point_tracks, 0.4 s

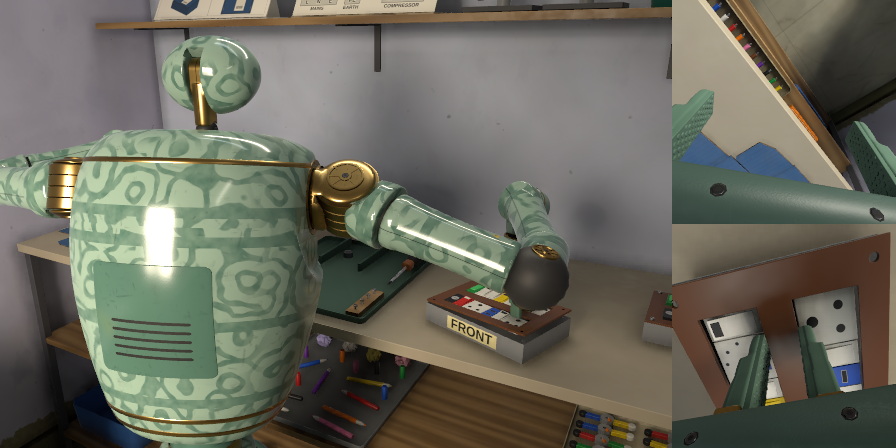R 363 165 1168, 6 96 26, -77 21 -60, 25. L -498 24 1452, 2 95 31, -98 8 -18, 110. Base. Camera 595, -2 -95 -31
0: (521.8, 249.1, 1.137)
1: (527.2, 304.0, 1.182)
2: (513.7, 310.9, 1.155)
10: (124.1, 185.2, 1.415)
11: (102.4, 235.2, 1.440)
12: (158.0, 230.9, 1.464)
base: (0.000, 0.000, 0.000)

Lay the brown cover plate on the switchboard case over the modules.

0: (522.3, 249.8, 1.136)
1: (529.2, 303.4, 1.187)
2: (511.3, 312.6, 1.151)
10: (124.1, 185.2, 1.415)
11: (102.3, 235.3, 1.441)
12: (158.0, 231.0, 1.464)
